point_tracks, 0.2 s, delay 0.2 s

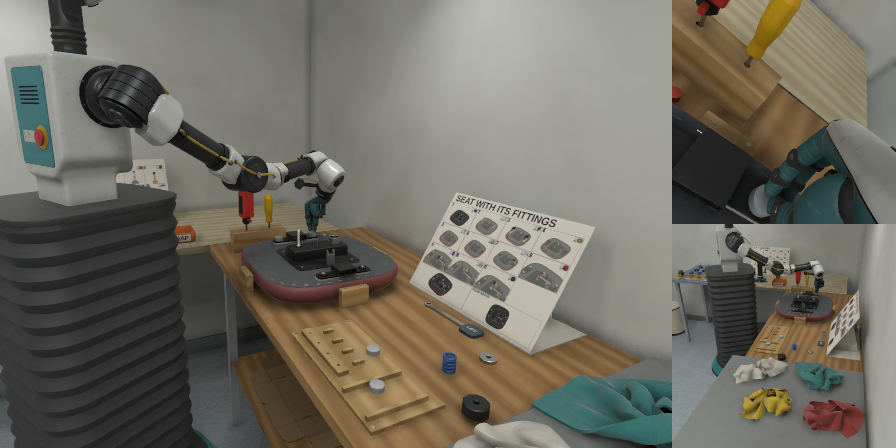R -79 10 1464, -2 97 26, -45 -24 86, 0, tips 15 40 123, 23 50 125, 6 51 124, -10 40 66, -22 39 59. Base. Camera 473, 2 -97 -26
0: (312.3, 191.6, 1.433)
1: (313.3, 226.6, 1.455)
2: (310.9, 225.2, 1.472)
3: (0.015, 0.040, 0.123)
4: (0.023, 0.050, 0.125)
5: (0.006, 0.051, 0.124)
6: (-0.010, 0.040, 0.066)
7: (-0.022, 0.039, 0.059)
base: (0.000, 0.000, 0.000)

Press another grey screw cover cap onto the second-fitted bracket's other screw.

0: (312.2, 193.3, 1.434)
1: (313.2, 228.3, 1.457)
2: (310.8, 226.9, 1.474)
3: (0.015, 0.046, 0.122)
4: (0.023, 0.048, 0.124)
5: (0.006, 0.048, 0.124)
7: (-0.021, 0.039, 0.060)
